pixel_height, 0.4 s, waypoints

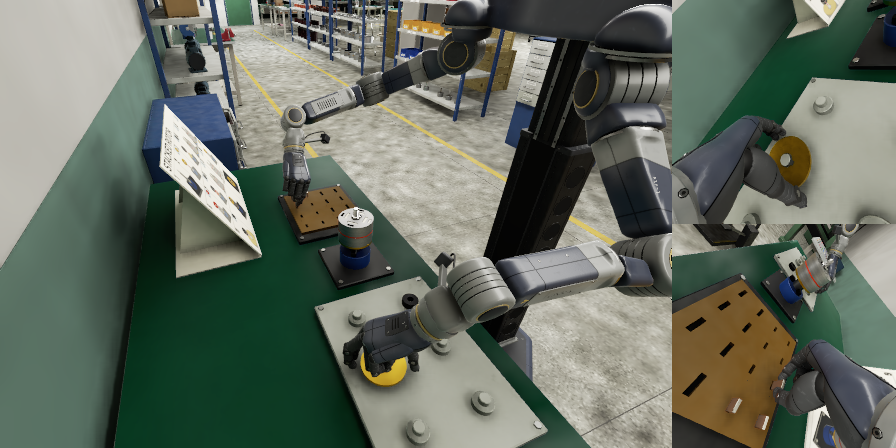R -122 531 880, -23 97 -9, 35 0 -93, 2, tips 15 34 124, 16 58 125, 7 44 71, -10 40 63, -21 40 56. L 78 543 352, 1 100 0, 99 -1 -14, 92, tips 15 6 125, 24 -100 126, 6 -100 125, -10 -40 66, -21 -39 60. Base. Camera 564, -1 58 82, 100 1 0

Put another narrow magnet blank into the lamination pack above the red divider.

R301189088500519500498t502514496i503486495m500500496r500500496l500500497 L383360021500500500500t500500500i500500500m500500500r500500500l499500500 B500500500
